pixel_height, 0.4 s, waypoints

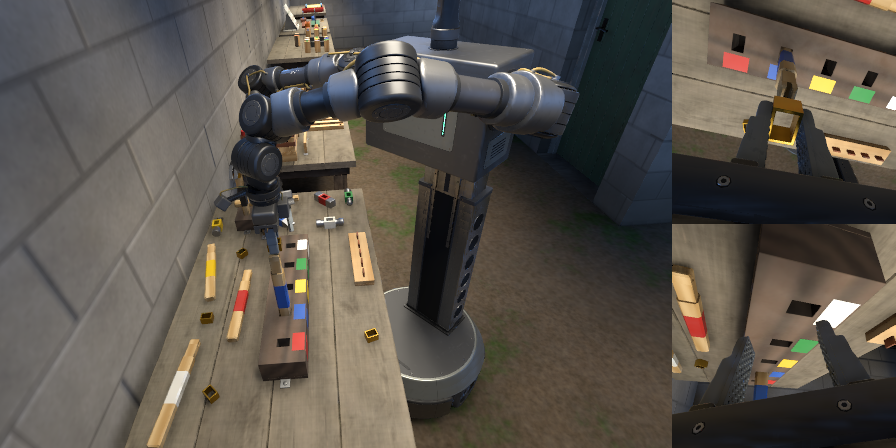R -210 696 919, 17 82 -55, 86 15 48, 56. L -165 513 628, 1 100 0, -8 0 100, 22. Base. Camera 818, -3 59 80, 100 5 0

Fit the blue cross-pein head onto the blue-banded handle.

R279218098530482514500 L270244302500504501478 B500500500
